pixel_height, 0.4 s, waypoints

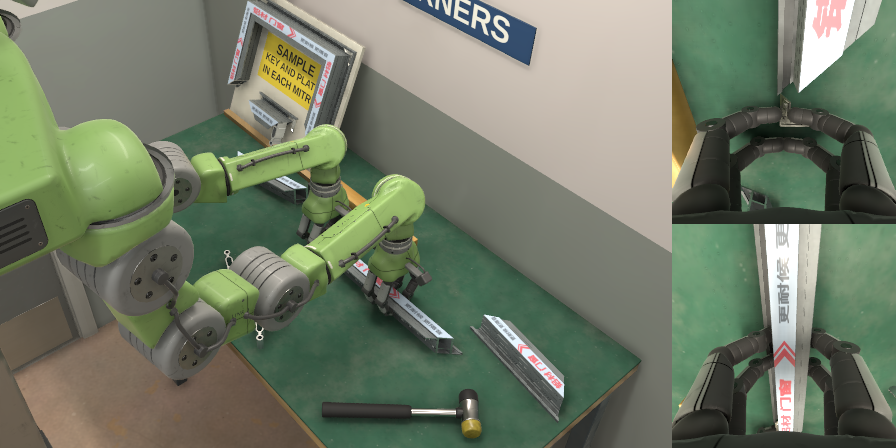R 104 1095 974, 0 100 0, -77 0 -64, 14, tips 19 -14 146, 18 16 146, -18 16 146, -18 -15 146. L -22 1119 1153, 0 100 0, -77 0 -64, 5, tips 18 11 131, 18 -10 131, -18 -6 130, -18 6 130. Base. Camera 1119, 0 68 73, 100 0 0

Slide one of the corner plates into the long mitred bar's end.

R390300019500500500486t500525487i501461476m501463478r501535481 L327243000500500500495t500484489i500524482m500520484r500480485 B500500500
